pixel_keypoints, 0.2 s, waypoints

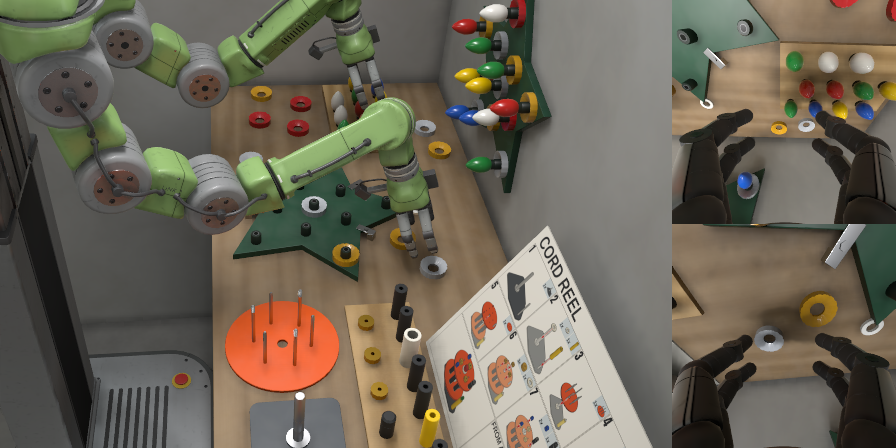R 156 16 1435, 28 71 65, 1 -67 74, 70, tips 18 -43 147, 18 43 147, -18 43 147, -18 -42 146. L 69 -278 1614, 28 68 68, -12 -67 73, 70, tips 18 43 147, 18 -43 147, -18 -43 147, -18 43 147. Base. Camera 1879, 6 -74 -67

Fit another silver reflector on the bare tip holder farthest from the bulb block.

R592455491606556489604502493t500500500i500501500m500500499r500500500 L517225500529279502536317499t500500500i500500500m500500500r500500500 B500500500
